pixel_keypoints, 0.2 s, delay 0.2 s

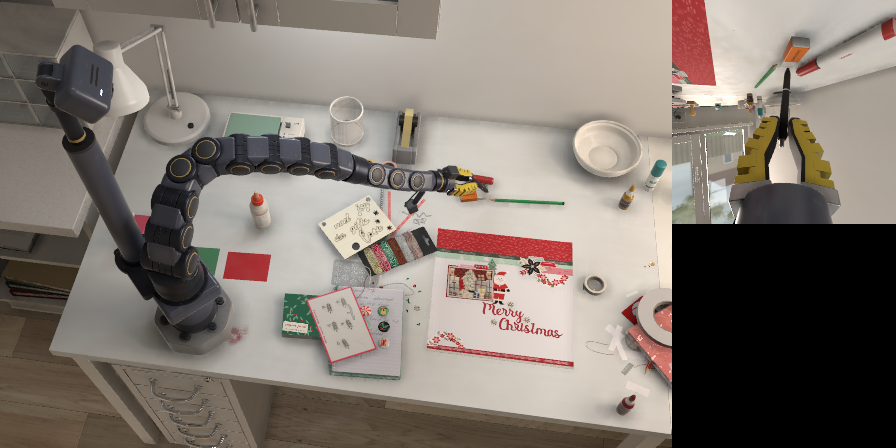R 293 -95 1698, 80 -2 60, -31 -87 39, 6. Camera 1501, -3 -53 -85

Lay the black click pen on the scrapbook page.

R587434499627442500624431499
